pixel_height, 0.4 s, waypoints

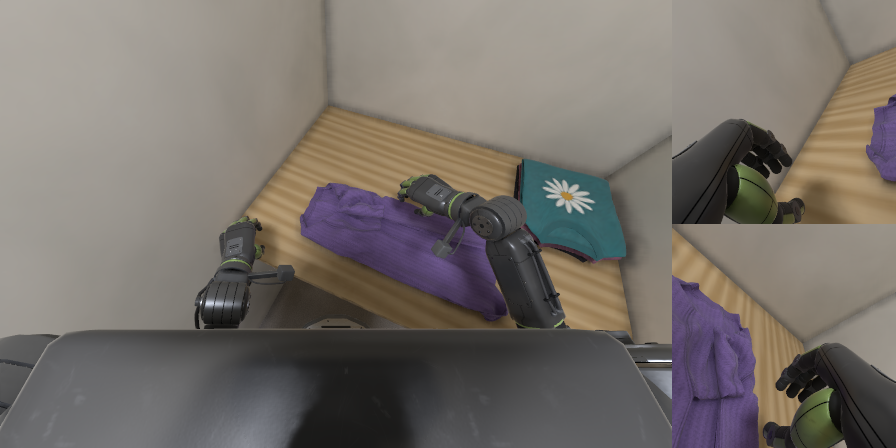R 198 487 343, 0 92 39, -68 -29 68, 35, tips 15 22 124, 21 72 125, 4 72 125, -12 73 122, -27 74 109. L -197 513 255, -1 89 45, 26 44 -86, 35, tips 15 -22 125, 21 -72 125, 4 -72 125, -13 -73 122, -28 -75 109. Base. Head 0 60. Camera 647, 0 87 50, 100 0 0

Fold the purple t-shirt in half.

R410203159t500500500l500500500 L314226096458499466499t500499500m500500500r500500500l500501500 B500500500 E499500
